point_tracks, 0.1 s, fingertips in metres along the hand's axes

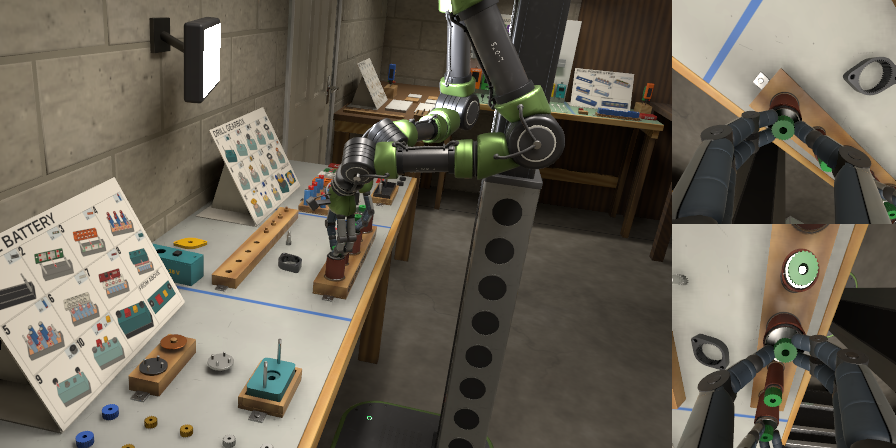R 39 -1 1508, -7 93 35, 100 5 8, 17, tips 0 -17 145, 12 16 146, -12 16 146. L 3 53 1362, -8 93 35, -41 -35 84, 17, tips 0 18 145, 12 -15 146, -12 -16 146. Base. Camera 648, 8 -93 -36
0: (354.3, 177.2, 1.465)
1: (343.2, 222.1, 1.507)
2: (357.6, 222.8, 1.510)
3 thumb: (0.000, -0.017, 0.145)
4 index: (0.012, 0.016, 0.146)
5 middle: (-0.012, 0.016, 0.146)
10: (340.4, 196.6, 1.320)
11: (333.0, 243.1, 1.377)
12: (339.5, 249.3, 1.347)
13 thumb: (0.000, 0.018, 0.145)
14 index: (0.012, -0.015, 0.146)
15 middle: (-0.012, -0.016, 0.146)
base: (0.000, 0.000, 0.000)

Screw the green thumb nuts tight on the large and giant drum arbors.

0: (354.3, 177.5, 1.466)
1: (346.5, 221.6, 1.514)
2: (353.6, 223.7, 1.504)
3 thumb: (0.000, -0.009, 0.142)
4 index: (0.012, 0.009, 0.144)
5 middle: (-0.012, 0.011, 0.144)
10: (340.6, 196.5, 1.320)
11: (337.1, 244.1, 1.373)
12: (335.4, 247.5, 1.354)
13 thumb: (0.000, 0.006, 0.140)
14 index: (0.012, -0.008, 0.143)
15 middle: (-0.012, -0.006, 0.142)
